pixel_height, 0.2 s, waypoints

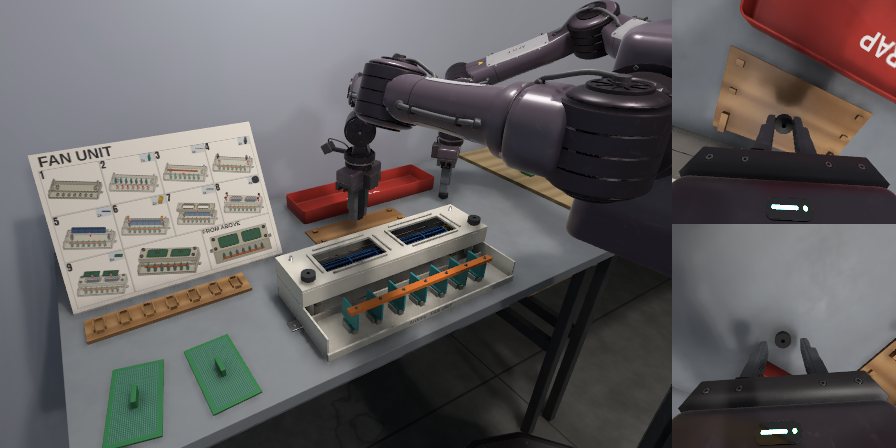R 303 532 1123, 0 100 0, -34 0 -94, 46. L 55 520 939, 0 100 0, 65 0 76, 25. Base. Camera 569, 0 51 86, 100 -1 0

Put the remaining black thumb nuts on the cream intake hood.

R444184033 L357212048500500500476 B500500500
